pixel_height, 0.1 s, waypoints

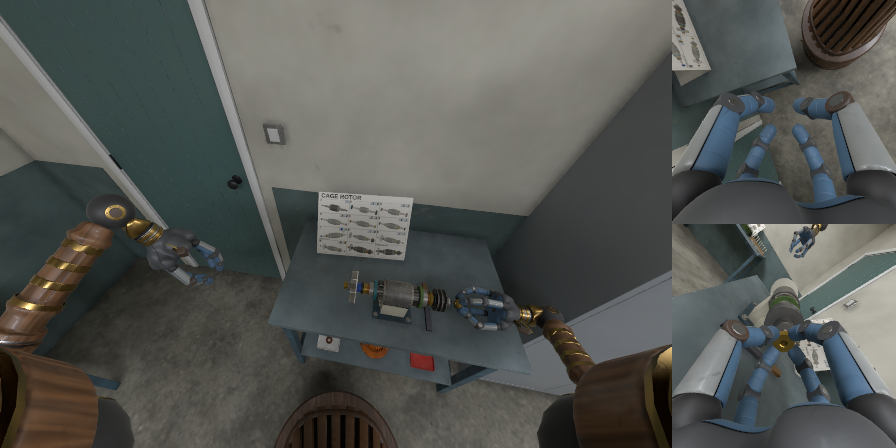R 451 782 349, -98 0 17, 17 -17 97, 25, tips 0 -23 178, 23 0 178, 0 22 178, -22 0 177. L -396 608 378, 42 91 0, 25 -12 -96, 42, tips 0 31 179, 31 0 179, 0 -31 179, -31 0 179. Base. Head 0 46. Camera 895, 0 72 69, 100 0 0

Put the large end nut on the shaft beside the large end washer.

R460303113500500500486t500514492i480499489m501479488r520501488 L209270287500500500501t500499500i500500500m500499500r500500500 B500500500 E499501
